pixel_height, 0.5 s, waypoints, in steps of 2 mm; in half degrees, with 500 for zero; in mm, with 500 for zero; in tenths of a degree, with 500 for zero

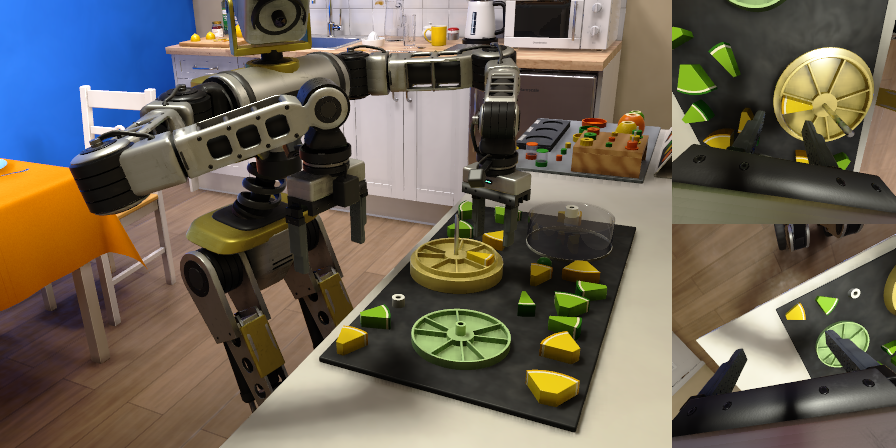R -26 398 854, 0 100 0, 66 0 75, 110. L 259 490 1083, 0 100 1, -67 0 74, 53. Base. Camera 1411, -2 39 92, 100 5 0

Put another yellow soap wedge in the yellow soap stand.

R330248506 L562219473500599501512 B500500500
